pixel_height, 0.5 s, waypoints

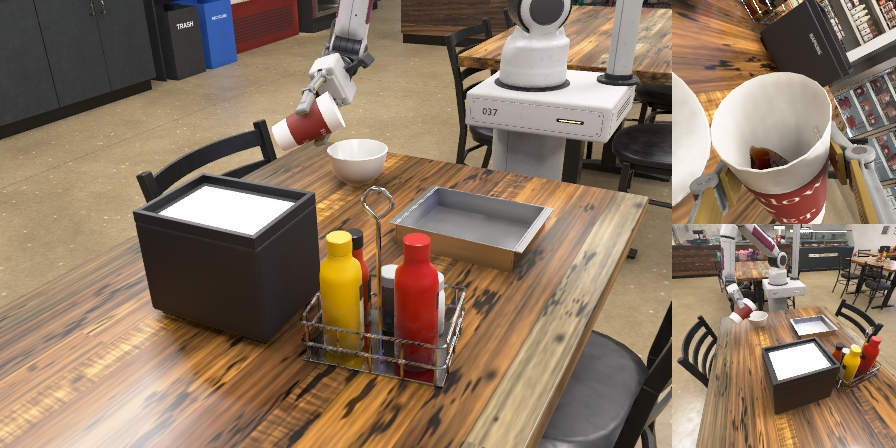R -63 390 1222, -27 31 -91, -39 -90 -19, 66. Camera 519, -2 45 89, 100 5 0

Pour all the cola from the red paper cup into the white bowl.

R319120135506491531497
